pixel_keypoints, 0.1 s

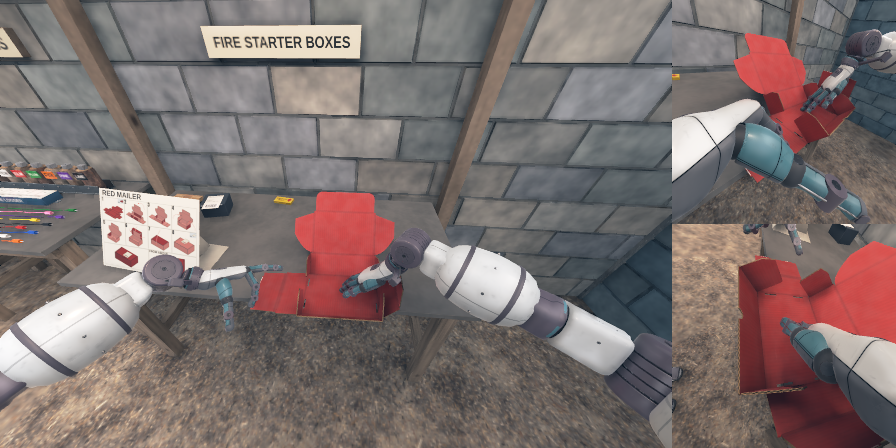R 127 258 713, 17 91 37, -77 -11 63, 35, tips 73 128 92, 38 177 120, 6 190 125. L -243 236 675, 56 80 20, -56 55 -62, 119, tips 85 36 128, 29 -45 139, 6 -190 125. Base. Camera 1455, 0 -79 -62

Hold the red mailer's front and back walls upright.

R532576522545628511534623500t500500500m499482516 L397575520412643512441586519t481503506i500502496m500500500 B500500500
